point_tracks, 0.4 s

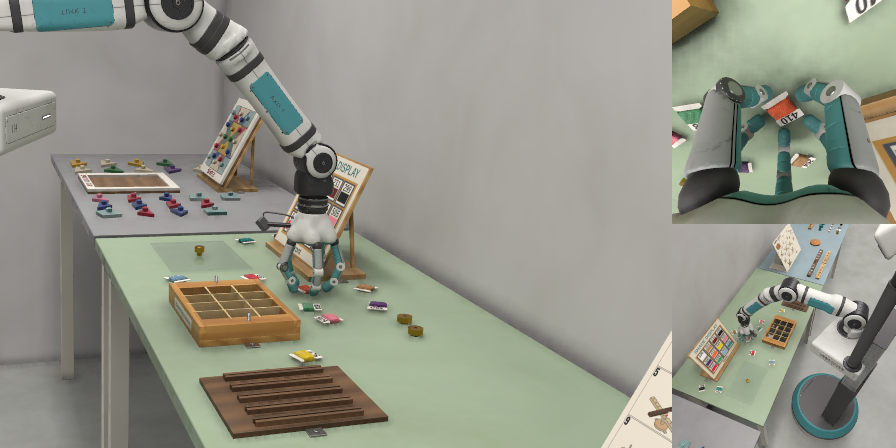R -55 120 1856, -6 98 21, 83 -8 56, 53, tips 0 -35 147, 33 -10 147, 20 28 147, -20 28 146, -33 -10 147. Base. Camera 1394, 6 -98 -21
0: (310.8, 224.5, 1.830)
1: (292.3, 284.9, 1.835)
2: (323.0, 280.9, 1.876)
3: (0.000, -0.035, 0.147)
4: (0.033, -0.010, 0.147)
5: (0.020, 0.028, 0.147)
6: (-0.020, 0.028, 0.146)
7: (-0.033, -0.010, 0.147)
base: (0.000, 0.000, 0.000)

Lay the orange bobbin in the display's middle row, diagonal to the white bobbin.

0: (310.8, 224.4, 1.830)
1: (294.9, 284.4, 1.839)
2: (320.4, 281.0, 1.873)
3: (0.000, -0.028, 0.147)
4: (0.026, -0.008, 0.147)
5: (0.016, 0.023, 0.147)
6: (-0.016, 0.023, 0.147)
7: (-0.026, -0.008, 0.147)
